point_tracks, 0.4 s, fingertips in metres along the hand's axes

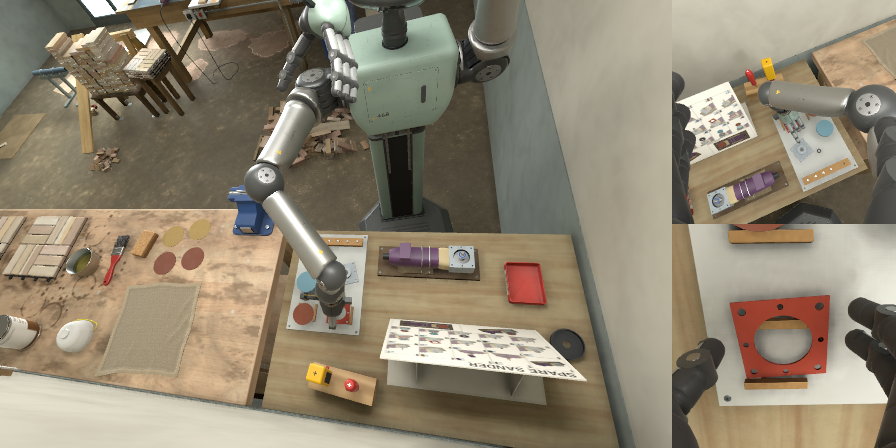R -5 277 1072, 5 46 89, 6 -89 46, 86, tips 0 -53 145, 23 51 147, 0 51 147, -23 102 130. L -42 -247 594, -21 95 23, -78 -31 54, 126, tips 0 76 145, 23 -74 147, 0 -74 147, -23 -74 147. Base. Camera 1087, -21 -48 -85
0: (331.3, 298.7, 0.966)
1: (332.5, 325.1, 1.048)
2: (334.4, 292.2, 1.096)
3 thumb: (0.000, -0.053, 0.145)
4 index: (0.023, 0.051, 0.147)
5 middle: (0.000, 0.051, 0.147)
6 ring: (-0.023, 0.102, 0.130)
10: (325.2, 12.3, 0.566)
11: (283.1, 82.3, 0.634)
12: (343.8, 89.1, 0.555)
13 thumb: (0.000, 0.076, 0.145)
14 index: (0.023, -0.074, 0.147)
15 middle: (0.000, -0.074, 0.147)
16 ring: (-0.023, -0.074, 0.147)
base: (0.000, 0.000, 0.000)

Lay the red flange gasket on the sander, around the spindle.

0: (331.7, 299.1, 0.971)
1: (332.8, 325.7, 1.052)
2: (334.8, 292.4, 1.102)
6 ring: (-0.023, 0.103, 0.129)
10: (325.1, 12.3, 0.567)
11: (283.0, 82.3, 0.634)
12: (343.7, 89.2, 0.555)
